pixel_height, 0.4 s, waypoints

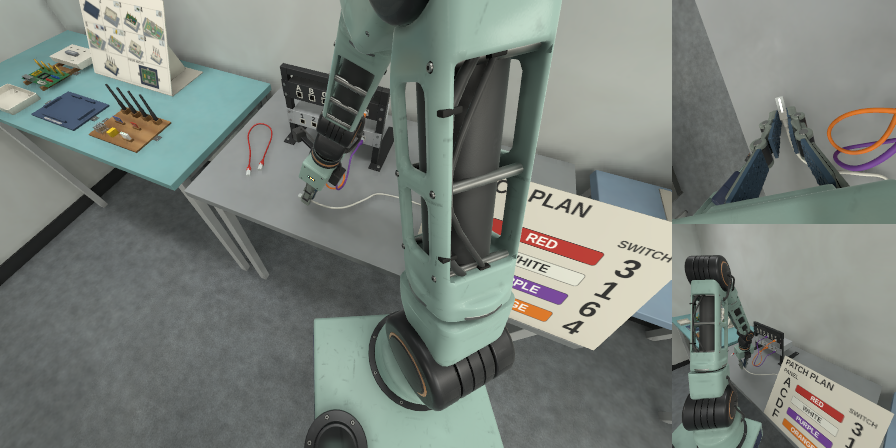R -73 576 447, -28 95 15, 48 0 88, 12. Base. Camera 642, 0 85 53, 100 0 0

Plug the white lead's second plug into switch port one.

R280164087502558501488 B500500500
